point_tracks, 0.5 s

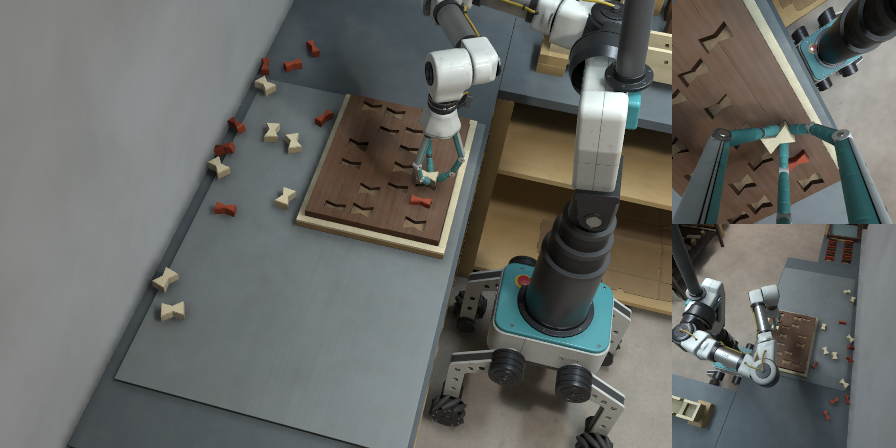R 210 -104 1878, -1 65 76, 23 74 -63, 17, tips 0 -14 199, 12 7 199, -14 8 199. Base. Camera 2259, 2 -63 -78
0: (437.1, 134.8, 1.787)
1: (429.1, 169.1, 1.889)
2: (434.2, 181.0, 1.866)
3: (0.000, -0.014, 0.199)
4: (0.012, 0.007, 0.199)
5: (-0.014, 0.008, 0.199)
base: (0.000, 0.000, 0.000)

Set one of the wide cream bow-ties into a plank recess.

0: (436.6, 137.2, 1.792)
1: (430.2, 174.1, 1.889)
2: (433.3, 181.1, 1.876)
3: (0.000, -0.005, 0.196)
4: (-0.002, -0.001, 0.193)
5: (0.001, 0.000, 0.193)
